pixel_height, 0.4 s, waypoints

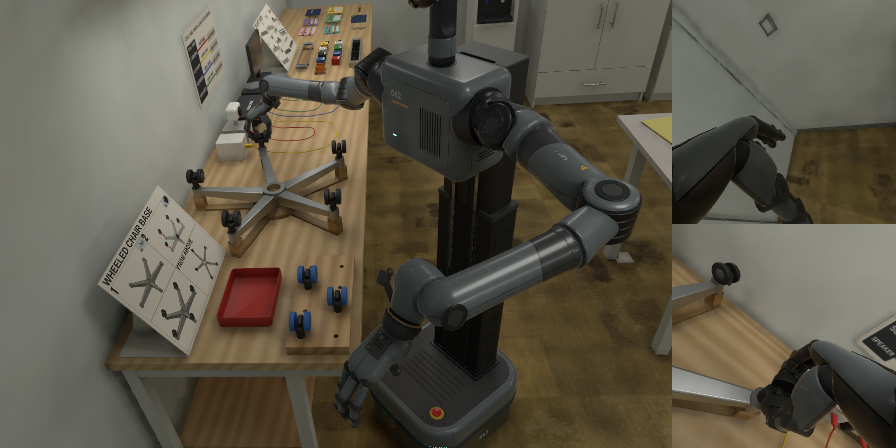R -375 919 1823, 0 100 0, -100 0 7, 45, tips 17 15 124, 26 76 125, 6 77 125, -14 43 56. L -12 787 563, 0 100 0, 81 0 59, 96, tips 17 13 122, 29 -106 123, 6 -107 125, -18 -107 121. Base. Camera 1032, -5 60 80, 100 9 0

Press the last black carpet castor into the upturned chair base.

R260137102499502499486t503536490i498481496m500482495r500500500 L369387245 B500500500
